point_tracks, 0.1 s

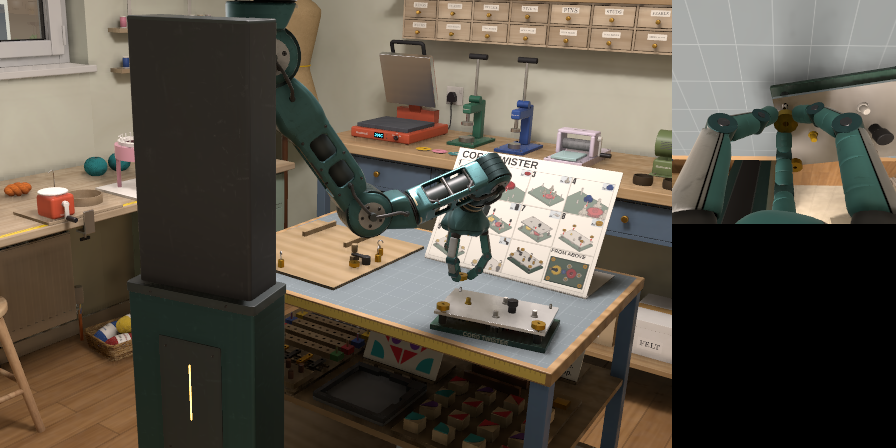R 266 102 1632, -3 96 29, 42 28 -87, 20, tips 0 -16 152, 16 9 152, -17 10 152. Base. Camera 651, 2 -96 -29
0: (464.7, 217.1, 1.597)
1: (455.1, 268.2, 1.649)
2: (465.5, 274.4, 1.614)
3: (0.000, -0.016, 0.152)
4: (0.016, 0.009, 0.152)
5: (-0.017, 0.010, 0.152)
base: (0.000, 0.000, 0.000)

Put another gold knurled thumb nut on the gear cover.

0: (464.4, 221.9, 1.599)
1: (457.0, 274.1, 1.644)
2: (464.0, 277.9, 1.623)
3: (0.000, -0.003, 0.146)
4: (0.001, 0.002, 0.144)
5: (-0.001, 0.000, 0.143)
